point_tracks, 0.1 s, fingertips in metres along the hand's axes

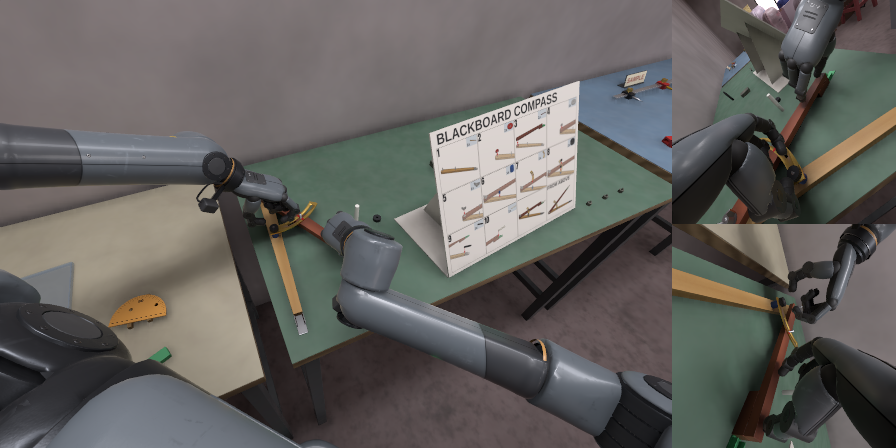R 33 45 656, 34 24 91, -69 -59 42, 35, tips 17 11 123, 27 82 125, 6 44 75, -13 40 67. L -137 -5 689, 0 66 75, -94 26 -23, 17, tips 18 -23 108, 26 -69 109, 6 -44 75, -13 -40 67. Base. Head 25 49. Camera 570, 0 -66 -75
0: (330.1, 232.0, 0.547)
1: (360.2, 252.6, 0.644)
2: (341.3, 236.3, 0.667)
3 thumb: (0.017, 0.011, 0.123)
4 index: (0.027, 0.082, 0.125)
5 middle: (0.006, 0.044, 0.075)
6 ring: (-0.013, 0.040, 0.067)
10: (263.2, 178.8, 0.599)
11: (264.2, 222.8, 0.685)
12: (280.8, 218.4, 0.693)
13 thumb: (0.018, -0.023, 0.108)
14 index: (0.026, -0.069, 0.109)
15 middle: (0.006, -0.044, 0.075)
16 ring: (-0.013, -0.040, 0.067)
base: (0.000, 0.000, 0.000)
head: (0.433, 0.850)

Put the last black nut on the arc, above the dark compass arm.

0: (332.2, 235.3, 0.557)
1: (361.3, 255.6, 0.654)
2: (342.8, 239.5, 0.677)
3 thumb: (0.024, 0.012, 0.124)
6 ring: (-0.013, 0.041, 0.067)
10: (263.0, 179.8, 0.588)
11: (263.4, 222.3, 0.678)
12: (281.2, 217.3, 0.687)
13 thumb: (0.018, -0.021, 0.108)
14 index: (0.026, -0.071, 0.109)
15 middle: (0.006, -0.044, 0.074)
